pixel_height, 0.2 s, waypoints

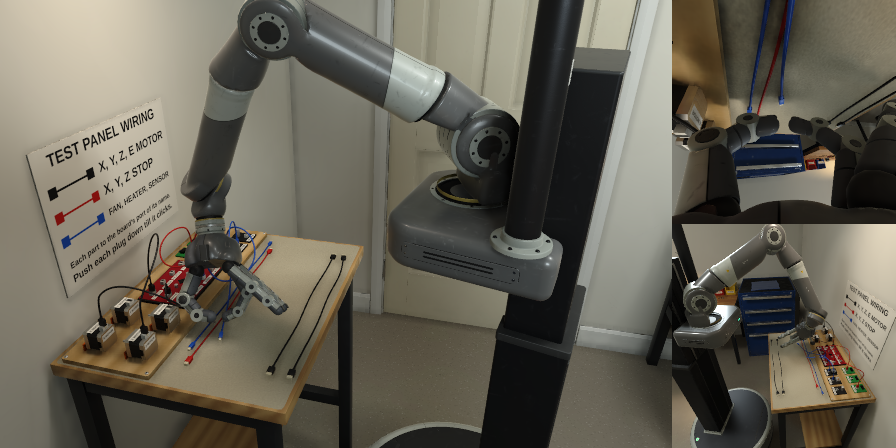R -240 653 862, 11 85 -51, 99 -11 2, 11, tips 0 -18 157, 30 124 157, 0 16 160, -30 125 157. Base. Camera 694, 0 45 89, 100 1 0

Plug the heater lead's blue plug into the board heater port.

R219324028500501500495t500503498i500499501m500494497r500498501 B500500500
